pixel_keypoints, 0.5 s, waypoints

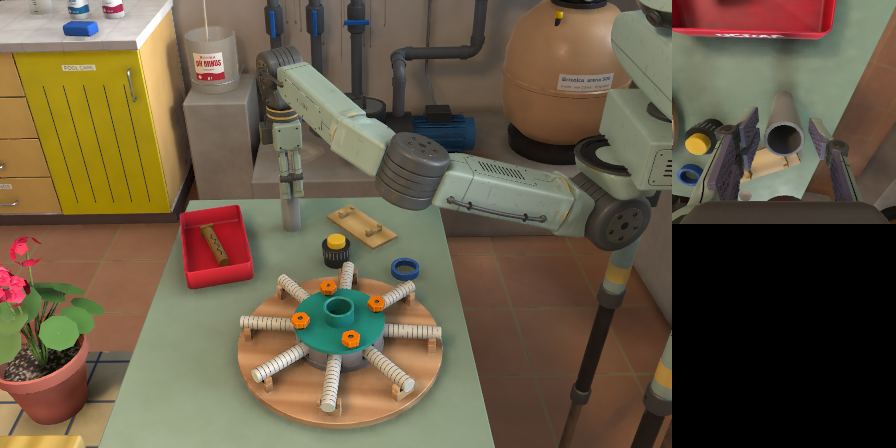R -98 -85 1310, 2 83 56, -26 -54 80, 57. Base. Camera 775, -2 -83 -56

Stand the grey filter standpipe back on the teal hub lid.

R448364504455452513450434496
